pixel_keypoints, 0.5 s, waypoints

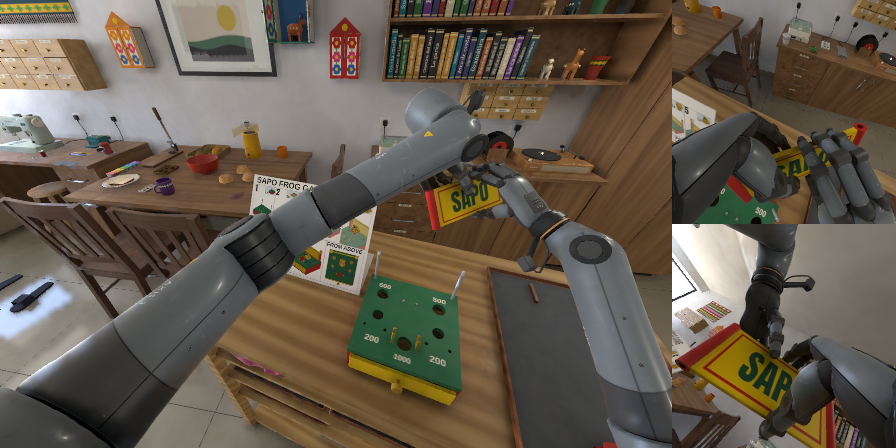R 325 -70 565, -34 -16 93, -28 -92 -26, 83, tips 17 -4 124, 28 95 125, 6 96 125, -17 96 122. L 279 -77 550, 71 64 29, 26 13 -96, 35, tips 17 -20 123, 26 -71 125, 6 -73 124, -15 -71 121. Base. Head 7 36. Camera 1460, 0 -81 -58

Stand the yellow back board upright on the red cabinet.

R692458499639480496634427503t503541500i498474500m500487500r499493501 L589393501628450515615449489t500493500i500510500m500508500r501511500 B500500500
